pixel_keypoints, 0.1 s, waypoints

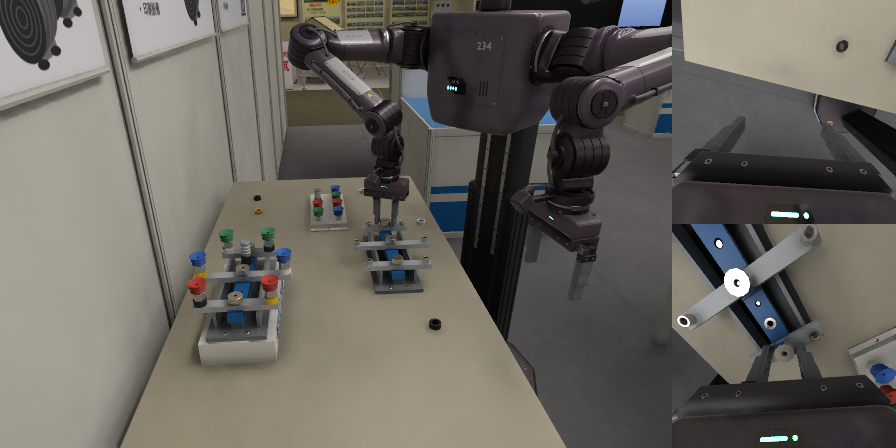R 135 -10 1244, 2 90 45, -92 -15 36, 35. L 366 83 776, 2 90 44, -20 -42 88, 110. Base. Camera 609, -2 -90 -44

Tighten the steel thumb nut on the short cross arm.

R549431500558493506538493495 L727475500 B500500500
